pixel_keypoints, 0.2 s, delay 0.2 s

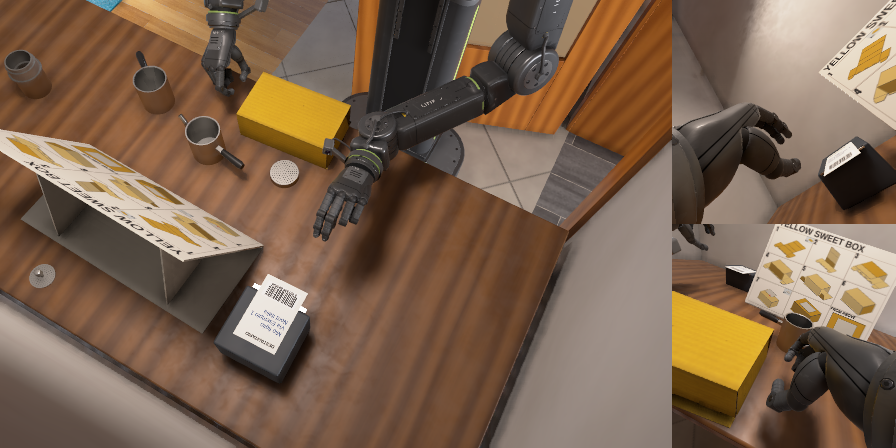R -197 -274 1135, 29 65 70, -48 73 -49, 17, tips 14 19 90, 14 60 92, 5 37 62, -8 34 56, -18 33 50. L -18 12 908, -36 93 10, 17 -4 98, 29, tips 13 -18 104, 20 -60 106, 5 -60 105, -9 -34 55, -18 -33 50. Base. Camera 1758, 3 -42 -91

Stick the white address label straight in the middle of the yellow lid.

R380228493412295496402316493t500500500i500500500m500500500r500500500l500500500 L516405500491508497486511503r500500499l501500499 B502500478
